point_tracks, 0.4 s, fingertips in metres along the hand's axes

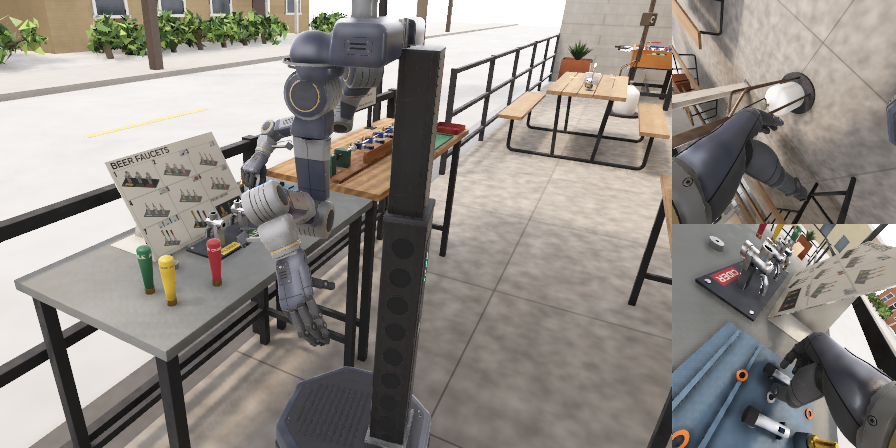R -297 -123 1815, -6 93 36, -51 28 -81, 15, tips 15 25 124, 15 67 125, 7 43 74, -10 40 66, -21 39 60. L -25 168 934, 67 55 51, 22 -80 56, 96, tips 15 12 123, 21 -106 124, 4 -106 125, -13 -107 122, -28 -104 102. Base. Camera 682, 3 -91 -42
0: (255.2, 158.3, 1.771)
1: (258.1, 188.8, 1.829)
2: (252.1, 191.0, 1.801)
3 thumb: (0.015, 0.025, 0.124)
4 index: (0.015, 0.067, 0.125)
5 middle: (0.007, 0.043, 0.074)
6 ring: (-0.010, 0.040, 0.066)
7 little: (-0.021, 0.039, 0.060)
10: (276.1, 280.7, 0.873)
11: (328.7, 284.8, 0.967)
12: (314.3, 339.3, 0.901)
13 thumb: (0.015, 0.012, 0.123)
14 index: (0.021, -0.106, 0.124)
15 middle: (0.004, -0.106, 0.125)
16 ring: (-0.013, -0.107, 0.122)
17 little: (-0.028, -0.104, 0.102)
base: (0.000, 0.000, 0.000)

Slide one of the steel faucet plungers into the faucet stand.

0: (255.2, 158.3, 1.771)
1: (257.3, 189.0, 1.825)
2: (252.9, 190.6, 1.804)
3 thumb: (0.015, 0.031, 0.124)
4 index: (0.015, 0.061, 0.125)
5 middle: (0.006, 0.043, 0.075)
6 ring: (-0.010, 0.040, 0.065)
10: (276.0, 280.7, 0.873)
11: (328.7, 284.9, 0.967)
12: (314.3, 339.4, 0.901)
